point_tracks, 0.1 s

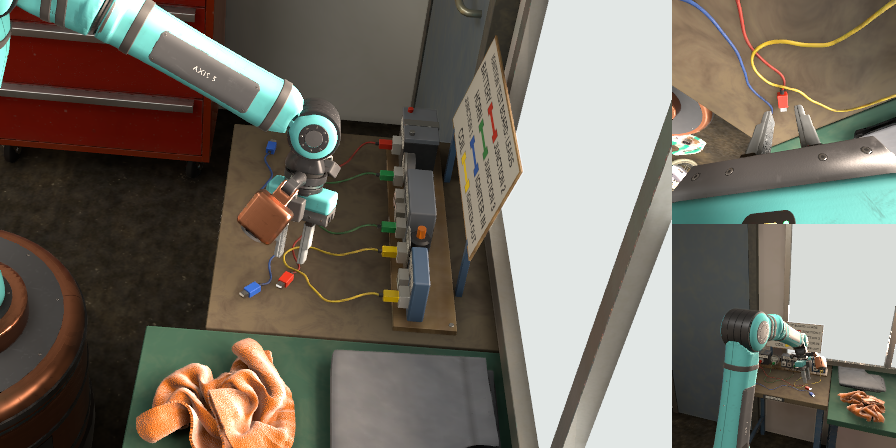R -76 47 1881, -18 89 41, 94 28 -20, 30. Camera 1312, 10 -76 -64
0: (302.1, 186.6, 1.831)
1: (276.2, 246.9, 1.886)
2: (303.9, 255.5, 1.876)

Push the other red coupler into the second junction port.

0: (303.8, 198.4, 1.838)
1: (275.6, 255.6, 1.896)
2: (301.1, 267.1, 1.881)
